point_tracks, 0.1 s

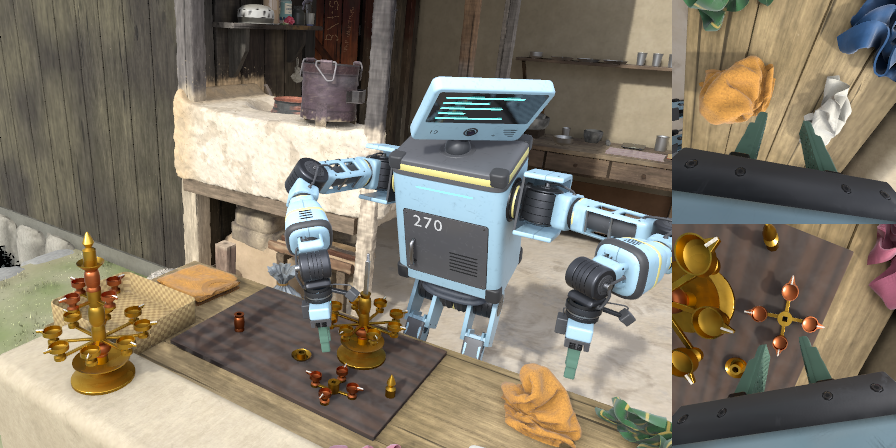R -25 291 1361, 12 93 34, -1 34 -94, 39. L 499 303 1170, -4 94 35, -42 30 -86, 43. Base. Camera 900, 5 -94 -34
0: (318.6, 297.5, 1.320)
1: (325.3, 334.2, 1.388)
2: (324.6, 347.1, 1.333)
10: (580.5, 315.7, 1.129)
11: (568.7, 373.0, 1.144)
12: (570.3, 357.7, 1.197)
base: (0.000, 0.000, 0.000)

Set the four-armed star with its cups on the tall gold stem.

0: (314.9, 299.9, 1.327)
1: (323.8, 337.0, 1.392)
2: (319.3, 349.7, 1.337)
10: (580.6, 315.7, 1.129)
11: (568.7, 373.0, 1.144)
12: (570.3, 357.7, 1.197)
